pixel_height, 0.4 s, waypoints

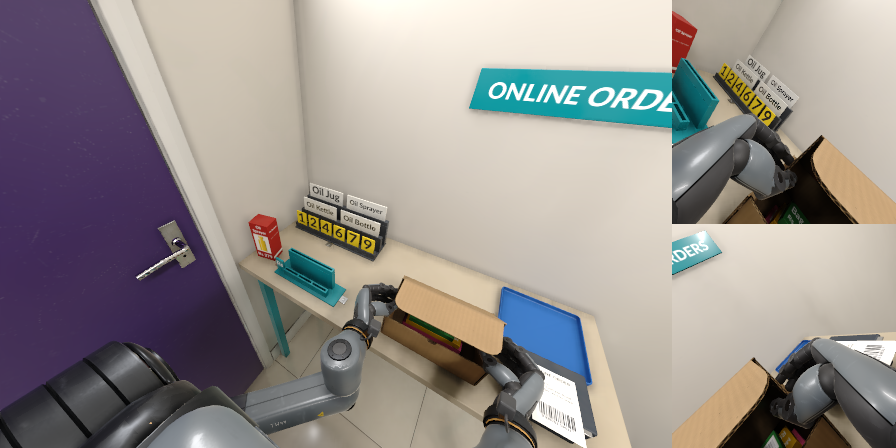R 325 482 221, -2 27 96, 100 -1 2, 20, tips 16 29 124, 25 65 125, 6 66 125, -14 64 120. L 148 488 339, 90 27 35, 37 -1 -93, 7, tips 17 -33 124, 24 -57 125, 6 -56 125, -13 -55 121. Base. Camera 611, 0 60 80, 100 0 0

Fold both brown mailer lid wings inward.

R494354133500500500527t500487500i502514499m500512500r499514501 L394296121499501500493t501493498i499505498m500504498r500501500 B500500500
